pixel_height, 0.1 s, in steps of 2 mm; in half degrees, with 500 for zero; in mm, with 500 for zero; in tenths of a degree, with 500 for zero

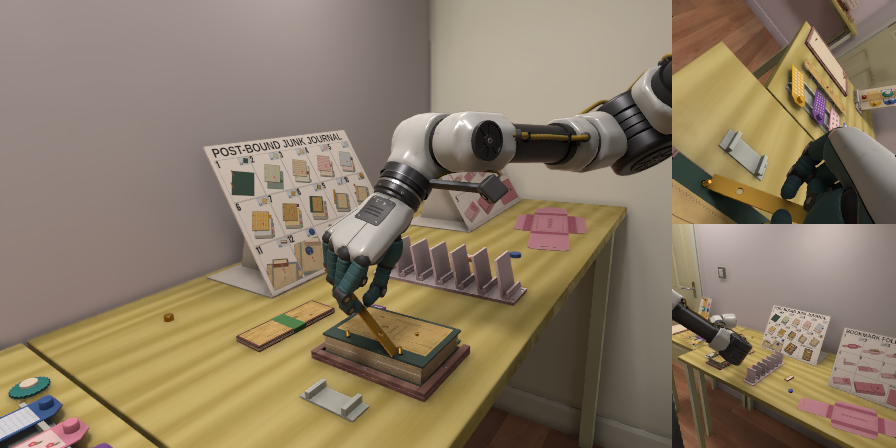R 14 238 505, -22 97 8, -64 -8 -77, 3, tips 17 33 106, 18 58 108, 7 44 64, -10 42 57, -22 41 52. Base. Camera 1092, -1 25 97, 100 5 0

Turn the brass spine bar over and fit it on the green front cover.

R361325419493497481497t500502499i500495497m500500500r500500500l501500500 B500500500
